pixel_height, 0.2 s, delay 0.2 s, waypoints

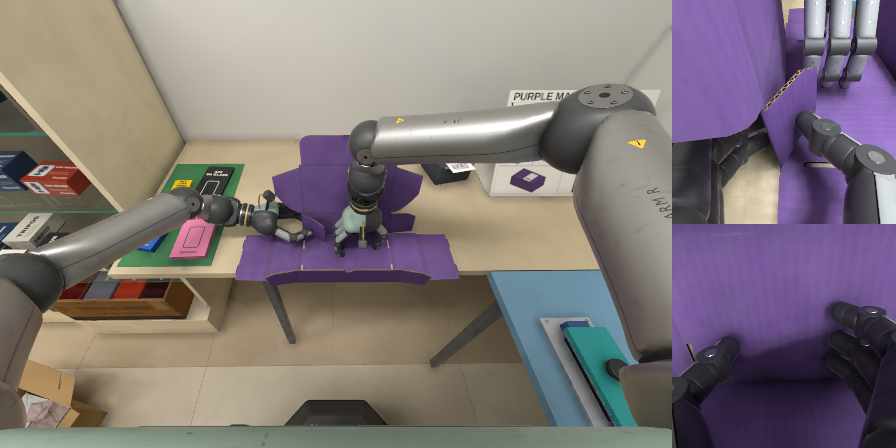R 60 573 408, -1 100 -1, -100 -1 -2, 70, tips 0 -45 145, 23 43 146, 0 43 146, -23 43 146. L -72 553 456, 95 30 3, 1 8 -100, 18, tips 0 18 144, 23 -19 146, 0 -17 145, -23 -17 145. Base. Head 0 50. Camera 591, 0 77 64, 100 0 0

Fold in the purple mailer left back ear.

R358247008499499499502t500497500i500500500m500500500r500505501 L308225036499500500482t500491497i500508498m500506499r500506499 B500501500
